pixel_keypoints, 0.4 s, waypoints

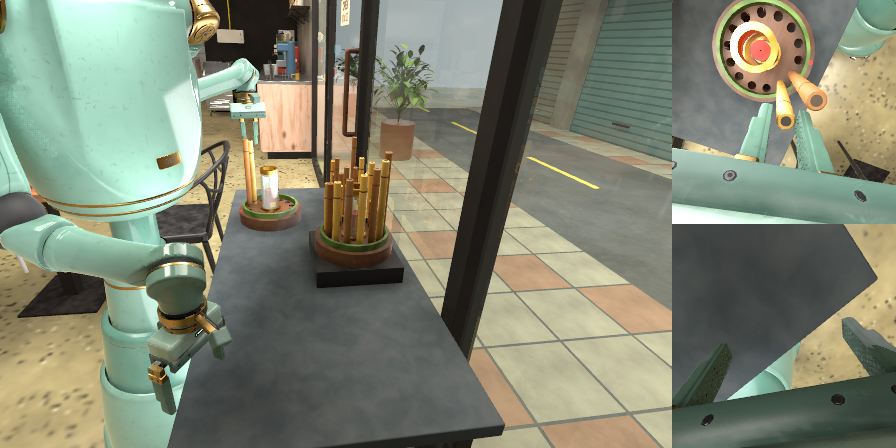R -235 257 619, -3 90 44, -38 39 -84, 110. L -288 -279 1240, 3 96 29, -95 11 -29, 24. Base. Camera 567, 3 -90 -44

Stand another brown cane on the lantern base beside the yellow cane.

R350643500 L418306500413362498429361501 B500500500
